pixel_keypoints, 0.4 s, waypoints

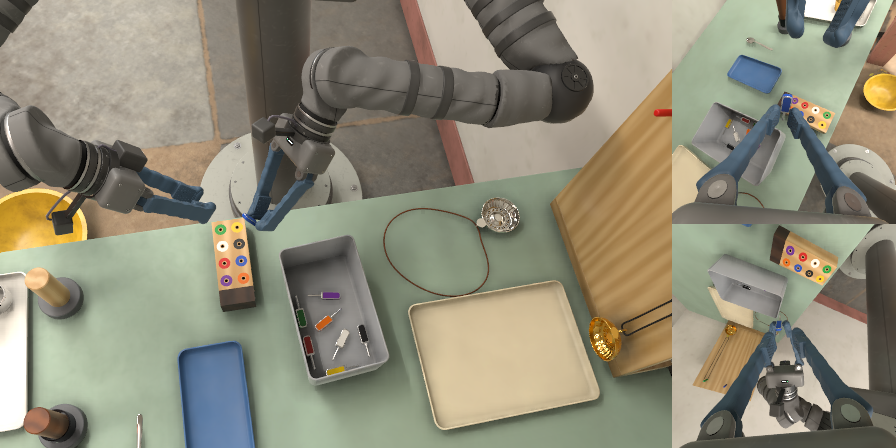R -201 -29 872, 61 22 76, -55 -57 61, 26. L -115 -10 947, -47 78 42, -53 -63 57, 13. Camera 1064, 7 -40 -91

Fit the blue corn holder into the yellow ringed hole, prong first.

R345460562413503560400475556 L460394502422479498429496500
